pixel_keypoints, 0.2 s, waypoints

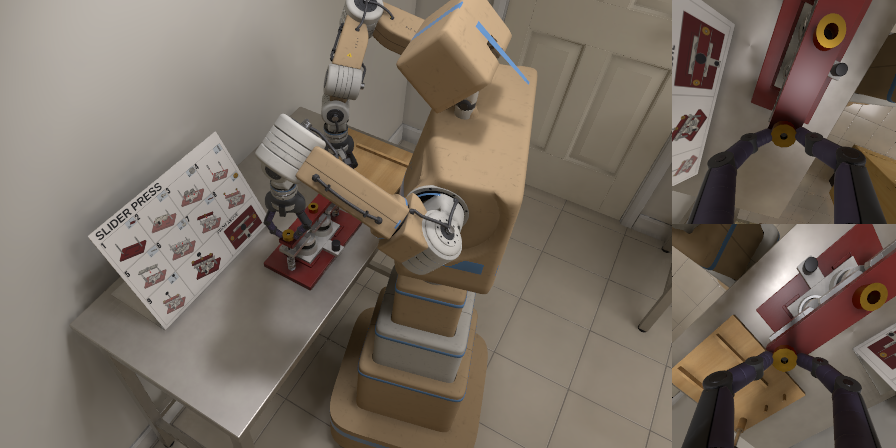R 0 -120 1482, 0 65 76, -95 24 -20, 23, tips 0 -20 146, 0 20 146. L -116 23 1359, 0 65 76, 99 10 -8, 23, tips 0 20 146, 0 -20 146. Base. Camera 1200, 0 -65 -76

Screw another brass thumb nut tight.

R499380500504429499493433501t500504499i500494499 L448462500457513501446513500t500496499i500506499 B500500500
